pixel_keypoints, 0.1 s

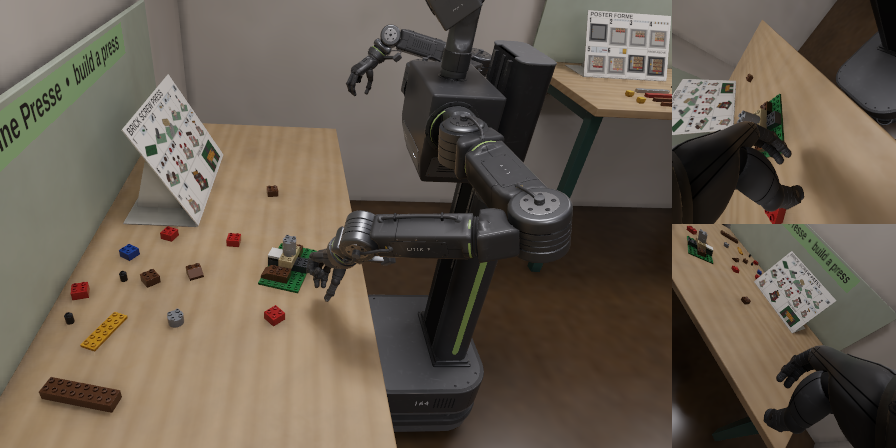R 83 -454 1637, -8 82 56, -92 16 -35, 34, tips 13 16 105, 20 62 105, 6 63 105, -8 34 55, -18 32 50. L -24 136 996, -28 89 36, 32 44 -84, 35, tips 12 -15 104, 20 -63 106, 5 -63 105, -8 -34 55, -18 -33 50. Base. Camera 737, 8 -83 -56

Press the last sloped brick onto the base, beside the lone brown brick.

R527248500531301501515302499t500500500i500500500r500500500l500500500 L484502500480592498466570500t500504500i500495500m500495500r500501499l500500500 B500500500
